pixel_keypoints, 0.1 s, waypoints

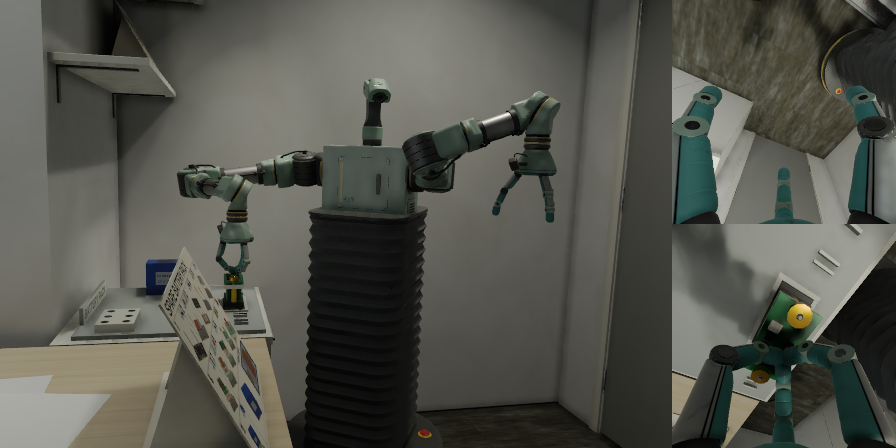R -286 140 1615, -3 99 13, 98 0 20, 0, tips 0 -8 133, 6 2 132, -7 3 132. L 468 -28 1338, -3 99 13, -93 -8 35, 142, tips 0 82 147, 71 -41 147, -71 -41 147. Base. Camera 470, 3 -99 -13

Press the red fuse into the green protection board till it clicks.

R401514501397576501404576501t500502498i495498499m503499499 L697406499658478499730485499 B500500500
